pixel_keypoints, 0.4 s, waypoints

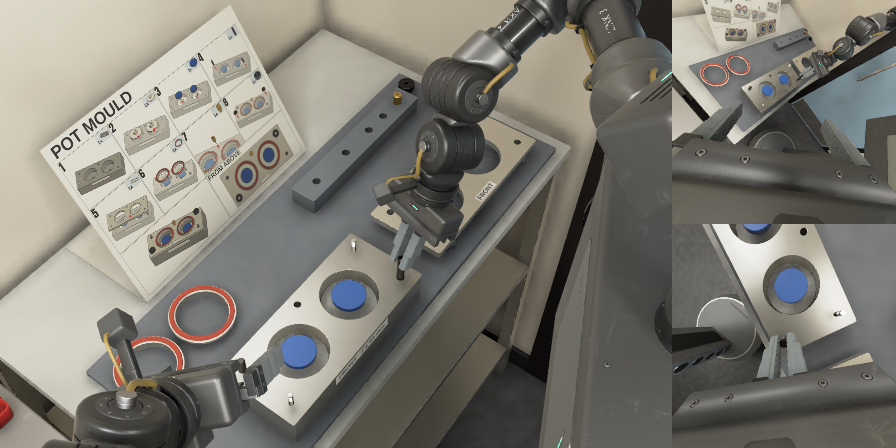R 101 51 1328, -27 76 59, -63 -60 50, 10. L -117 144 873, 24 -14 96, 94 -21 -26, 110. Base. Camera 2001, -1 -63 -78

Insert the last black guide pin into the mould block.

R591463506569561508561548504 L332778500 B500500500
